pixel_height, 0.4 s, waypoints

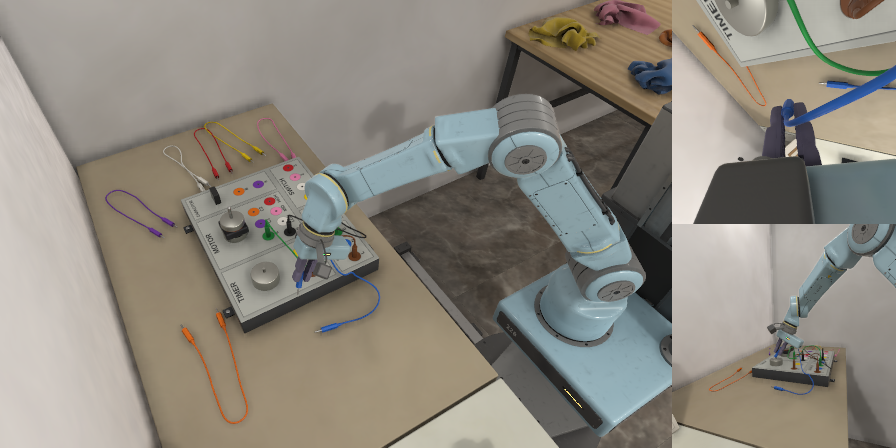R -83 781 569, -35 89 -29, 84 44 32, 10. Base. Camera 918, -1 74 67, 100 2 0

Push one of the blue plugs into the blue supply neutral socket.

R305246184518468496490 B500500500
